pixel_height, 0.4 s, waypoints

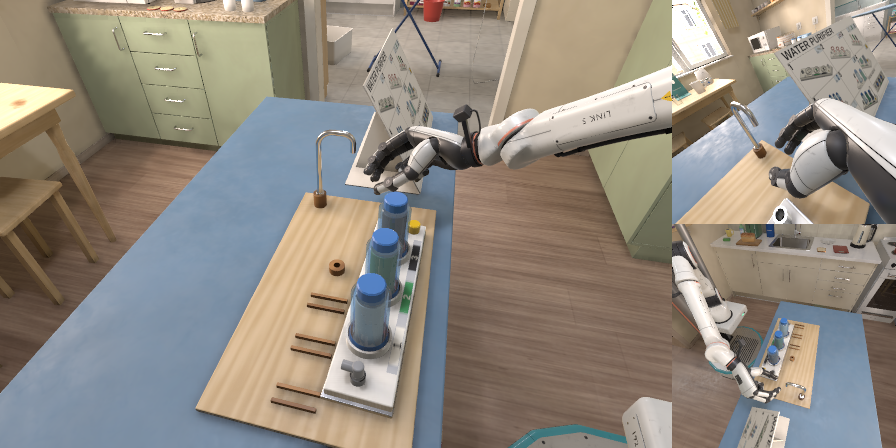R 81 495 703, -77 63 -13, -17 0 99, 35, tips 22 39 176, 34 95 178, 9 95 177, -14 57 93, -30 55 84. Base. Camera 606, -1 66 75, 100 2 0

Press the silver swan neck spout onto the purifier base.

R340177102496505536502t500498500i500501500m500501500r500500501l500500500 B500500500
